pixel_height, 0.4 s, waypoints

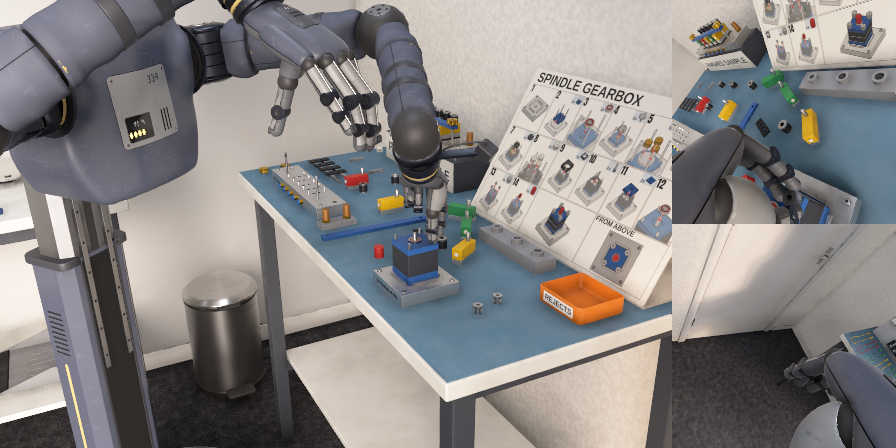R -25 192 729, 0 100 0, 87 0 -49, 96, tips 15 -12 123, 21 106 124, 4 106 125, -13 107 122, -28 104 102. L 138 466 1075, -1 100 0, -25 0 -97, 8, tips 15 -34 125, 24 -57 126, 6 -57 126, -10 -43 56, -22 -42 51. Base. Camera 575, -2 38 92, 100 5 0

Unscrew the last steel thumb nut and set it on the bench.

R321129383 L433229113500551500509t500504500i500496500m500495500r500500500l501501501 B500500500
